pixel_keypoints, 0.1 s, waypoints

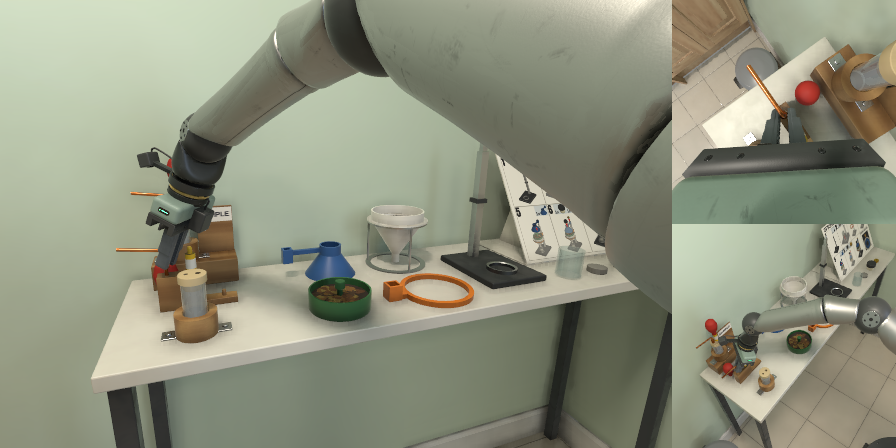R -287 59 650, -41 86 30, 19 -25 95, 11. Base. Camera 316, 1 -97 -25

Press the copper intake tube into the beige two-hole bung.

R348400475324501483331496469 B500500500
